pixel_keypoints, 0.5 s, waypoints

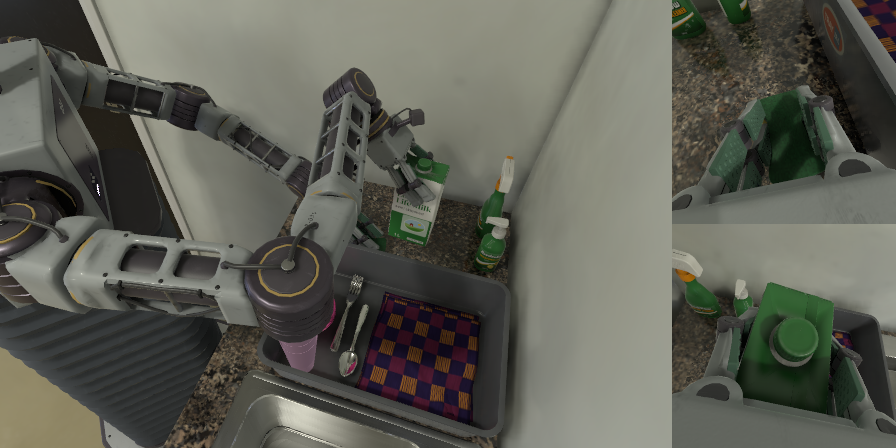R 178 -78 822, 67 67 34, -40 70 -59, 59. L 88 42 1069, 70 64 32, -28 66 -69, 39. Camera 893, 0 -65 -76

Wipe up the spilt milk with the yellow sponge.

R549373499591423495582456502 L458472501490525507495504502
